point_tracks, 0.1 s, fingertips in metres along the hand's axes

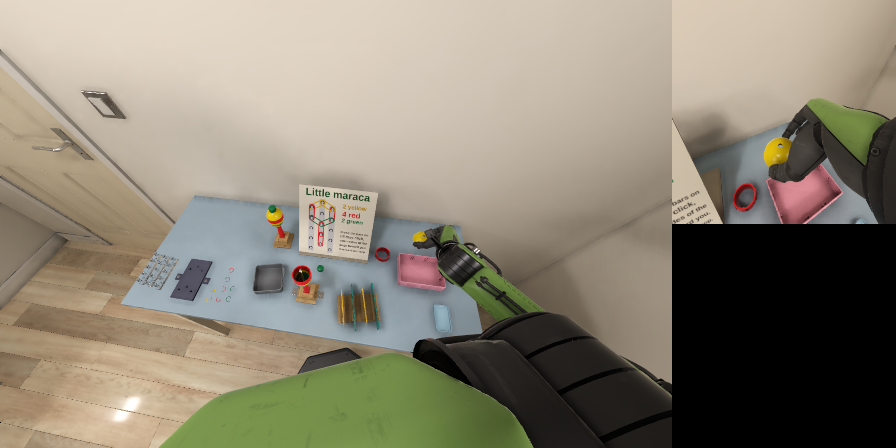R 270 45 686, -33 12 93, 79 -51 35, 31, tips 16 15 124, 15 76 125, 6 45 63, -10 43 56. Base. Head -12 55. Camera 791, 0 -57 -82
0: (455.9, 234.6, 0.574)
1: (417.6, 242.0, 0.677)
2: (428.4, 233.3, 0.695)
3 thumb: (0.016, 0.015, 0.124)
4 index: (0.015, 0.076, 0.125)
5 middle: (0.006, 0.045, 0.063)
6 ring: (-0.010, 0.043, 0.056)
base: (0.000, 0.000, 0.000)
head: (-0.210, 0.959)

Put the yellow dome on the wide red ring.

0: (460.1, 229.3, 0.555)
1: (421.7, 236.5, 0.661)
2: (429.4, 230.3, 0.673)
3 thumb: (0.017, 0.027, 0.123)
4 index: (0.016, 0.064, 0.123)
6 ring: (-0.010, 0.043, 0.055)
